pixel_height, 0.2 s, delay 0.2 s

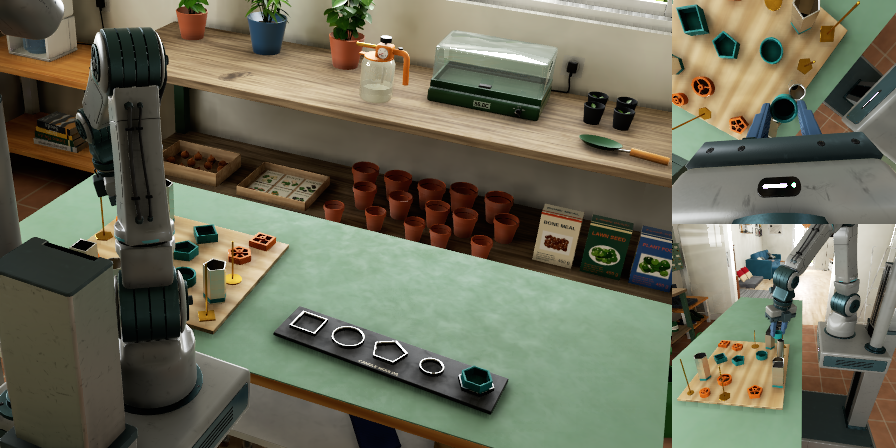R -362 859 1494, 19 98 7, 30 1 -95, 37. Base. Camera 1047, 3 49 87, 100 -6 0

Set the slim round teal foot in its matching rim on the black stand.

R179232186500500500463 B500500500
